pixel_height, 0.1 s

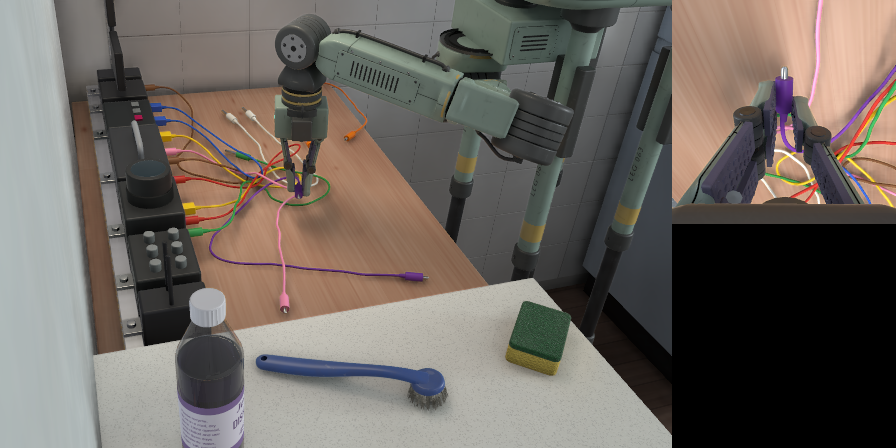R -20 635 1062, 1 100 0, -100 1 -8, 12. Base. Camera 714, 4 56 83, 100 -7 0

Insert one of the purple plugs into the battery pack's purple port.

R277178078500538501488 B500500500
